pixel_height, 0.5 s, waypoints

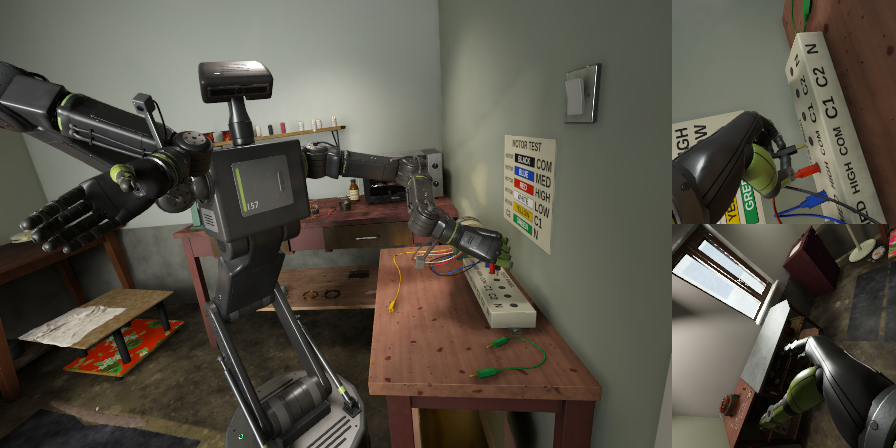R -317 46 385, 24 13 -96, -94 28 -20, 96, tips 15 -12 123, 21 106 124, 4 106 125, -13 107 122, -28 104 102. L 372 367 755, 73 58 36, -45 0 89, 2, tips 18 -34 106, 18 -58 108, 6 -44 67, -10 -41 60, -22 -40 54. Base. Camera 449, -3 27 96, 99 13 0

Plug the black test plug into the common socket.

R082205402t500500500i500500500 L501264076488500494498t500499499i501502499m500500500r500500500l500500500 B500500500
